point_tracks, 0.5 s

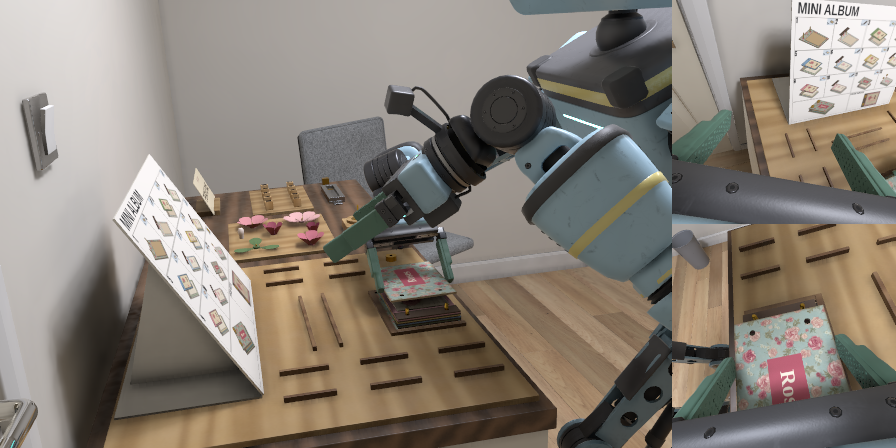R 130 92 1123, 17 88 -44, -98 12 -14, 107. L 19 7 741, -74 54 40, 28 -29 91, 110. Base. Camera 482, -7 -95 -29
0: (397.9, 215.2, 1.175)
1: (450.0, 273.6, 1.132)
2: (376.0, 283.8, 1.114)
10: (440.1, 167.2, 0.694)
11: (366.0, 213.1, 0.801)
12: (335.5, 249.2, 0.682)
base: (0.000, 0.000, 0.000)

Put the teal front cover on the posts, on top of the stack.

0: (403.0, 222.0, 1.148)
1: (453.3, 283.4, 1.105)
2: (382.1, 292.7, 1.089)
10: (440.2, 167.5, 0.693)
11: (366.0, 213.3, 0.800)
12: (335.5, 249.6, 0.682)
